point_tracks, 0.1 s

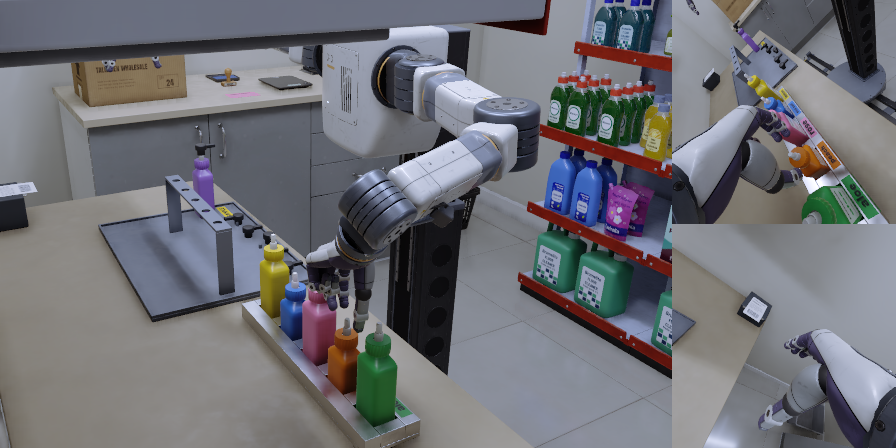R -503 -395 1717, -1 92 39, -90 16 -40, 96, tips 15 -12 123, 21 106 124, 4 106 125, -13 107 122, -28 104 102. L 16 123 973, -2 92 39, 40 36 -84, 49, tips 17 -15 124, 24 -78 126, 6 -79 125, -10 -41 60, -22 -39 55. Base. Camera 640, 1 -92 -39
0: (127.7, 14.1, 1.670)
1: (156.1, 62.8, 1.741)
2: (108.5, 65.8, 1.694)
3: (0.015, -0.012, 0.123)
4: (0.021, 0.106, 0.124)
5: (0.004, 0.106, 0.125)
6: (-0.013, 0.107, 0.122)
7: (-0.028, 0.104, 0.102)
10: (349.2, 231.9, 0.927)
11: (357.1, 321.9, 0.944)
12: (336.9, 298.8, 1.002)
13: (0.017, -0.015, 0.124)
14: (0.024, -0.078, 0.126)
15: (0.006, -0.079, 0.125)
16: (-0.010, -0.041, 0.060)
17: (-0.022, -0.039, 0.055)
base: (0.000, 0.000, 0.000)

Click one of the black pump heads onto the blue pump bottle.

0: (127.7, 14.2, 1.670)
1: (156.1, 62.8, 1.741)
2: (108.5, 65.8, 1.694)
10: (350.3, 198.6, 0.930)
11: (357.6, 288.9, 0.947)
12: (338.3, 267.7, 1.006)
13: (0.016, -0.015, 0.125)
15: (0.007, -0.079, 0.125)
16: (-0.010, -0.041, 0.064)
17: (-0.021, -0.040, 0.056)
